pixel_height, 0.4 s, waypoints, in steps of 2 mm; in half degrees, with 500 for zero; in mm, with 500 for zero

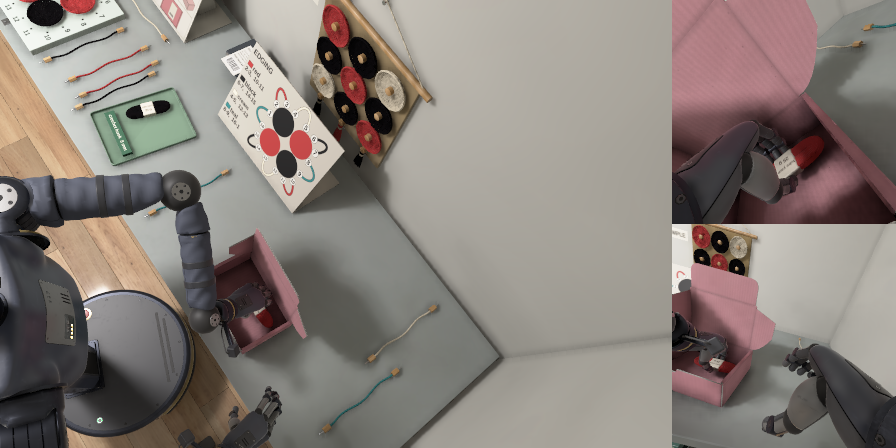R 4 1208 -24, 6 85 53, 83 -33 44, 80, tips 16 0 124, 21 94 125, 4 95 126, -13 95 122, -27 92 108. L 3 1334 224, 15 98 10, -84 18 -52, 31, tips 15 -23 124, 21 -70 125, 4 -69 125, -13 -67 121, -28 -67 109. Camera 2169, 16 93 34, 99 -17 0

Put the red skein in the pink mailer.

R252401480500500500501t501500500i500500500m500500500r500500500l499504498 L257306411500500500485t500481495i499510497m500505499r500503499l500500500
